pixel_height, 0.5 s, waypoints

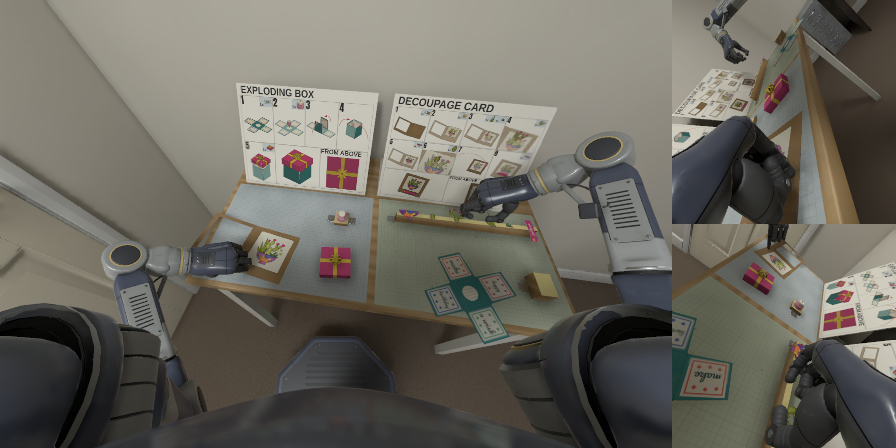R 360 469 329, -1 100 -1, -98 -1 21, 16, tips 17 25 106, 17 69 108, 6 43 74, -10 40 66, -22 39 60. L -248 567 237, 24 92 31, -96 27 -3, 0, tips 21 -44 80, 17 -48 124, 6 -44 74, -10 -40 66, -22 -38 60. Base. Head 0 56. Camera 581, 0 83 56, 100 0 0

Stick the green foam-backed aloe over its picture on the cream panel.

R493217076500466499499t500500501i500500500m500500500r500500501l500500500 L243268012500500500500t500500500i500503499m500500500r500501500l500500500 B500500500
